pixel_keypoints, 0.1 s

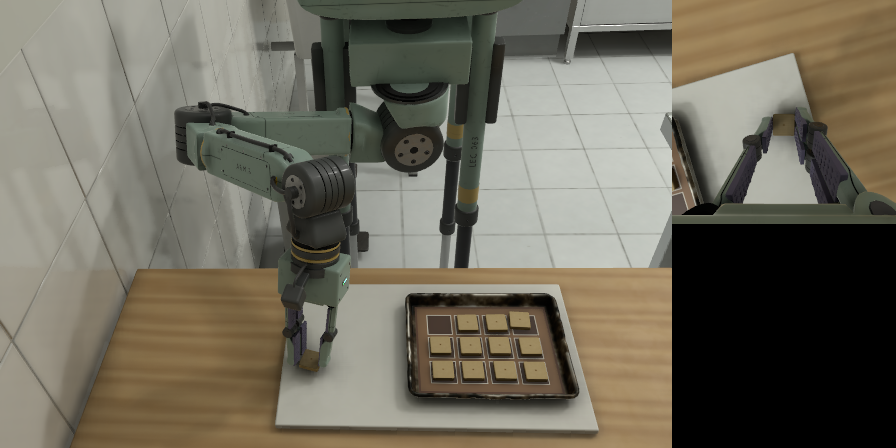R -35 175 884, -5 90 42, -94 -19 28, 28. Camera 772, -6 -73 -68

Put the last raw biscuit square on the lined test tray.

R489551488501670489471661487
